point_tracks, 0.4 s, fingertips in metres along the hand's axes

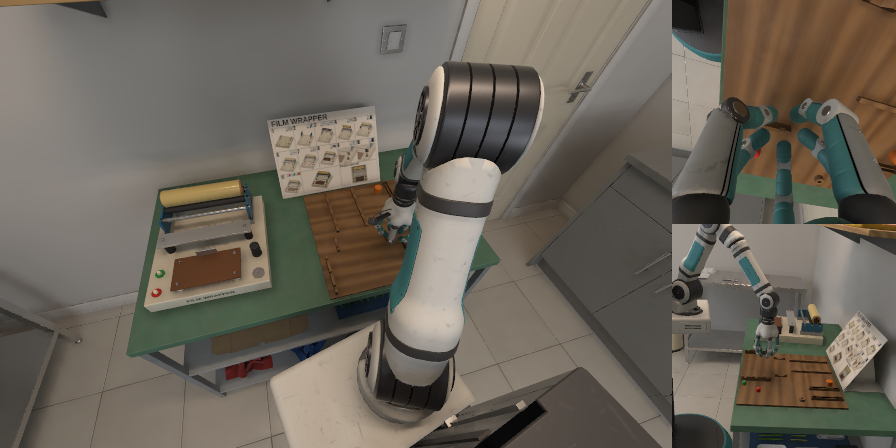R 181 30 879, -1 64 77, 39 -70 59, 33, tips 0 -24 146, 23 -7 146, 14 20 147, -15 20 147, -23 -7 146. Base. Camera 819, 0 -64 -77
0: (400.1, 206.4, 0.787)
1: (390.6, 238.9, 0.864)
2: (395.1, 226.7, 0.895)
3 thumb: (0.000, -0.024, 0.146)
4 index: (0.023, -0.007, 0.146)
5 middle: (0.014, 0.020, 0.147)
6 ring: (-0.015, 0.020, 0.147)
7 little: (-0.023, -0.007, 0.146)
base: (0.000, 0.000, 0.000)

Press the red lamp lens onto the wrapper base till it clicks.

0: (430.6, 210.5, 0.811)
1: (419.1, 241.9, 0.887)
2: (422.4, 229.7, 0.918)
3 thumb: (0.000, -0.025, 0.147)
4 index: (0.024, -0.008, 0.147)
5 middle: (0.015, 0.020, 0.147)
6 ring: (-0.015, 0.019, 0.147)
7 little: (-0.023, -0.007, 0.147)
